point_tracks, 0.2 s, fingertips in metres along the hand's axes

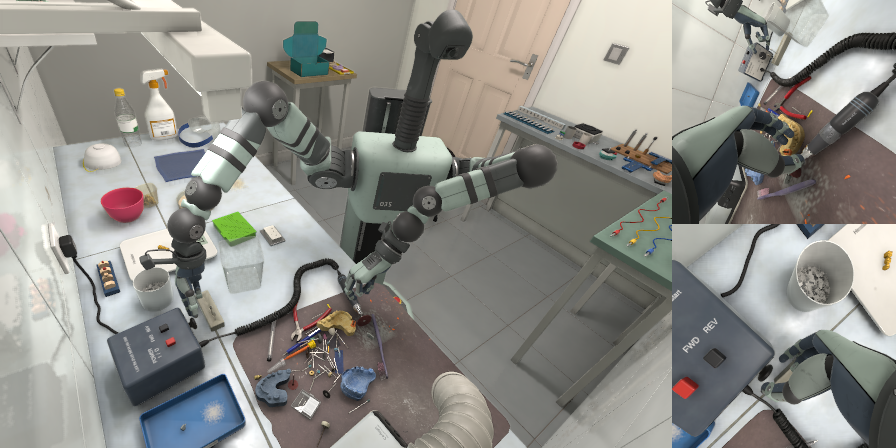R -314 192 775, 25 97 -3, -52 16 84, 22, tips 12 15 105, 12 64 105, 6 37 62, -8 34 55. L 59 166 864, -6 84 54, 90 -19 40, 24, tips 12 -21 105, 20 -58 105, 5 -58 105, -8 -34 55. Base. Camera 728, 11 -77 -62
0: (178.3, 257.3, 0.779)
1: (192.8, 311.2, 0.757)
2: (189.3, 310.3, 0.792)
3 thumb: (0.012, 0.015, 0.105)
4 index: (0.012, 0.064, 0.105)
5 middle: (0.006, 0.037, 0.062)
6 ring: (-0.008, 0.034, 0.055)
10: (364.5, 251.9, 0.800)
11: (367.1, 288.8, 0.873)
12: (351.3, 293.6, 0.855)
13 thumb: (0.012, -0.021, 0.105)
14 index: (0.020, -0.058, 0.105)
15 middle: (0.005, -0.058, 0.105)
16 ring: (-0.008, -0.034, 0.055)
base: (0.000, 0.000, 0.000)

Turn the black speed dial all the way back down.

0: (178.8, 259.3, 0.780)
1: (193.3, 313.2, 0.758)
2: (189.8, 312.2, 0.794)
5 middle: (0.006, 0.036, 0.062)
6 ring: (-0.008, 0.034, 0.056)
10: (364.4, 251.7, 0.800)
11: (367.0, 288.7, 0.873)
12: (351.2, 293.5, 0.856)
